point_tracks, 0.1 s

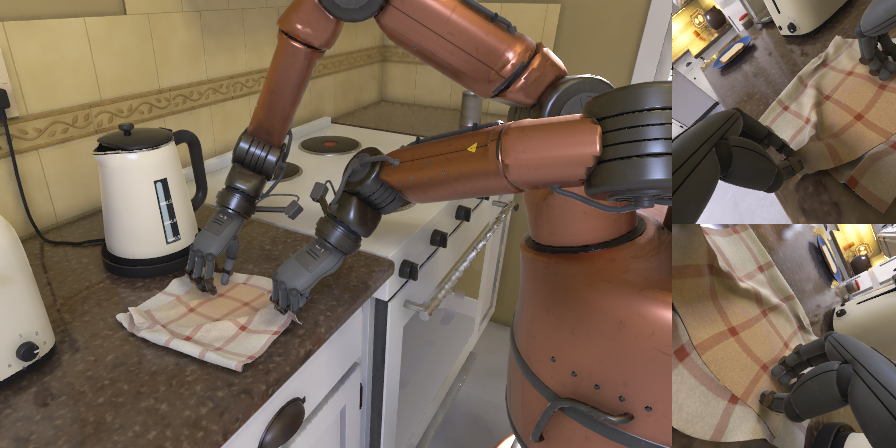R -188 95 785, -11 87 48, -54 35 -77, 16, tips 13 25 104, 17 54 105, 4 54 105, -11 54 102. L -67 117 692, -20 78 59, 70 -31 64, 0, tips 14 -34 103, 14 -46 103, 6 -38 53, -8 -36 47. Camera 1353, 0 -90 -43
0: (216.5, 216.2, 0.728)
1: (225.1, 277.3, 0.799)
2: (208.7, 287.5, 0.771)
3: (0.013, 0.025, 0.104)
4: (0.017, 0.054, 0.105)
5: (0.004, 0.054, 0.105)
6: (-0.011, 0.054, 0.102)
10: (301.0, 241.4, 0.621)
11: (292.9, 303.2, 0.699)
12: (282.1, 309.2, 0.686)
13: (0.014, -0.034, 0.103)
14: (0.014, -0.046, 0.103)
15: (0.006, -0.038, 0.053)
16: (-0.008, -0.036, 0.047)

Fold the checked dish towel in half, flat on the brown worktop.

0: (216.5, 217.0, 0.729)
1: (225.4, 277.8, 0.801)
2: (208.4, 288.4, 0.772)
3: (0.013, 0.024, 0.105)
4: (0.018, 0.054, 0.105)
10: (301.9, 242.6, 0.624)
11: (290.2, 301.0, 0.704)
12: (279.4, 306.8, 0.691)
13: (0.016, -0.053, 0.093)
14: (0.017, -0.029, 0.094)
